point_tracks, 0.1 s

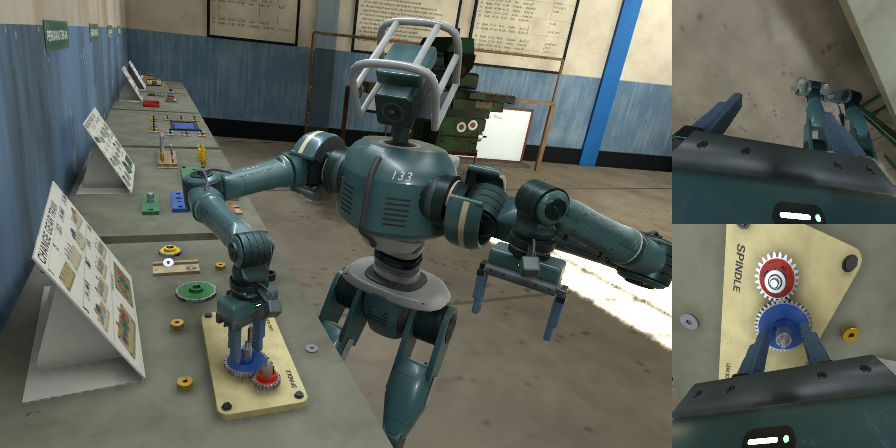R -170 239 910, -10 94 34, -62 21 -75, 44. L 298 160 814, -9 93 35, -82 -27 50, 110. Base. Camera 607, 10 -93 -34
0: (247.8, 292.8, 0.870)
1: (258.2, 342.1, 0.934)
2: (232.2, 355.9, 0.886)
10: (527.3, 253.1, 0.772)
11: (473.7, 303.7, 0.847)
12: (550.8, 332.1, 0.782)
base: (0.000, 0.000, 0.000)

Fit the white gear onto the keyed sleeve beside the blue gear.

0: (248.5, 277.9, 0.859)
1: (258.9, 328.9, 0.924)
2: (232.6, 342.1, 0.876)
10: (527.1, 253.1, 0.772)
11: (473.6, 303.7, 0.847)
12: (550.6, 332.1, 0.782)
